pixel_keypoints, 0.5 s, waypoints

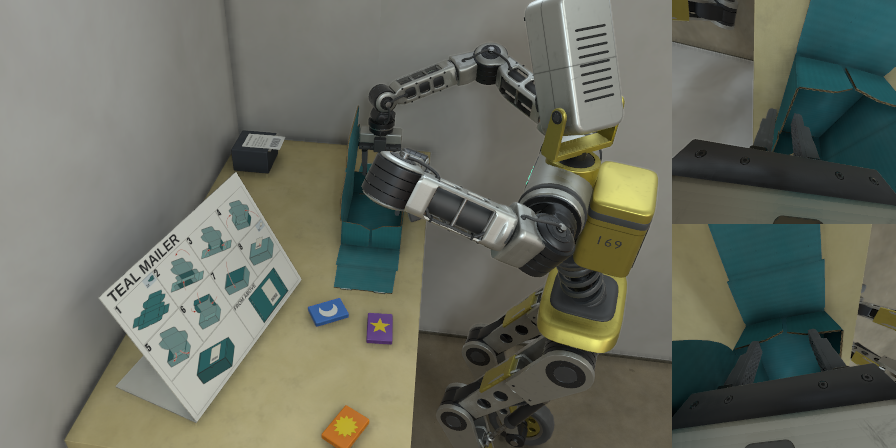R 118 -145 1609, -1 84 54, 99 7 -10, 66. L 170 -33 1452, 2 46 89, -99 -13 9, 22. Base. Camera 960, 0 -79 -62

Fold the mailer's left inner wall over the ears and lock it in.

R543367508525425508559427506 L556448460548489461563500452 B500500500
